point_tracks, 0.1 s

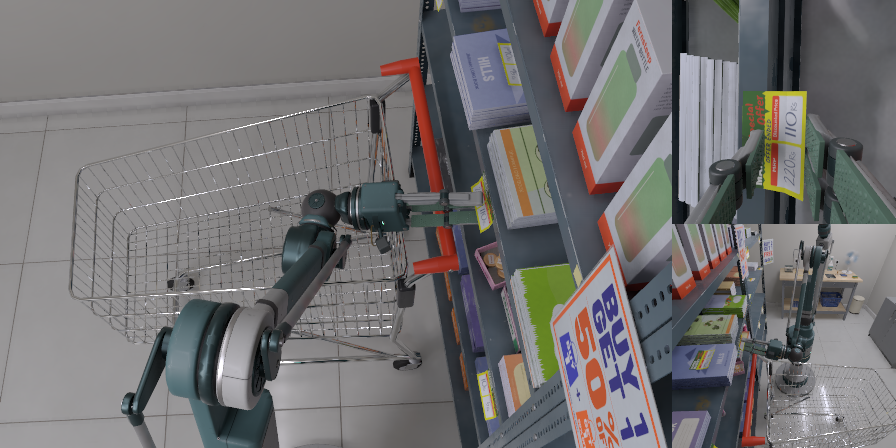R 264 -38 1333, 97 -3 -25, 24 40 89, 38. Camera 2381, -6 -42 -91
0: (408.9, 205.7, 1.363)
1: (469.2, 197.2, 1.307)
2: (471.0, 209.8, 1.359)

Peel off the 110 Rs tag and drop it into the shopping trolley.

0: (409.1, 205.8, 1.363)
1: (469.9, 201.4, 1.324)
2: (470.6, 205.8, 1.342)
